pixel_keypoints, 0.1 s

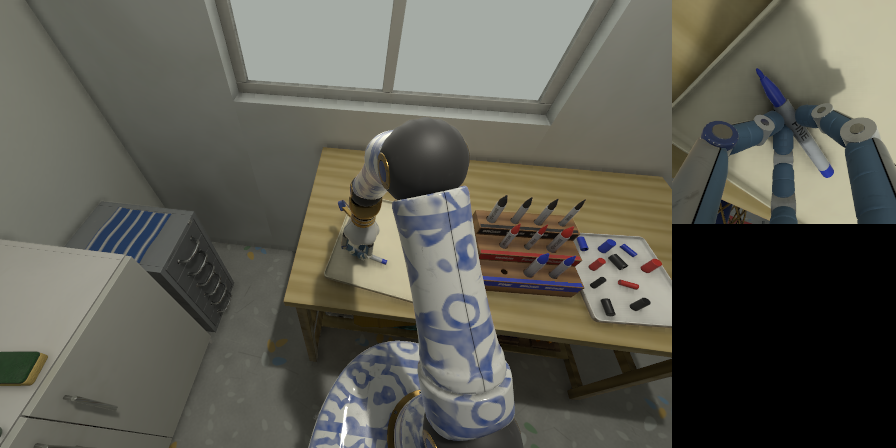R 64 79 862, -1 61 79, 100 -4 5, 8, tips 0 -9 147, 17 10 148, -7 3 146. Base. Camera 751, 0 -61 -79

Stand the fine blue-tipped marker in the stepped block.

R525501498518540498525539498t500504498i492495496m504499498 B500500500
